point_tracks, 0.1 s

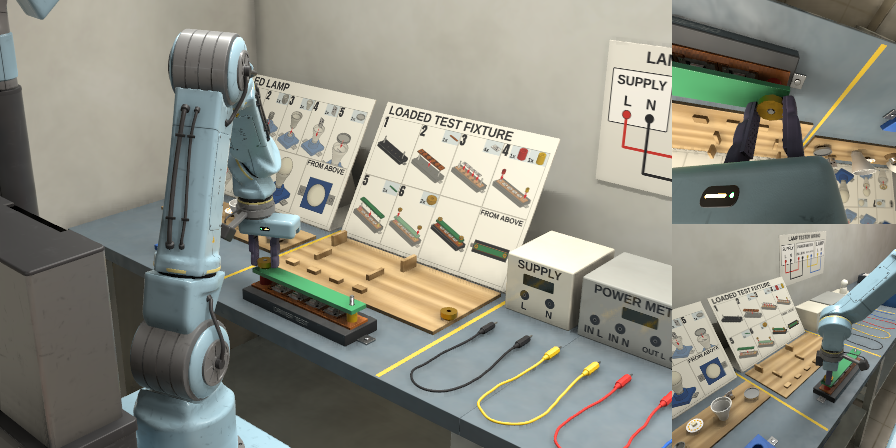R -142 63 1641, 1 93 37, -95 -10 28, 27. Camera 736, -1 -93 -37
0: (254.1, 195.6, 1.596)
1: (269.1, 259.0, 1.634)
2: (245.3, 256.2, 1.647)

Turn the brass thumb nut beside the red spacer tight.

0: (256.7, 194.4, 1.602)
1: (265.9, 259.1, 1.634)
2: (252.4, 253.4, 1.658)
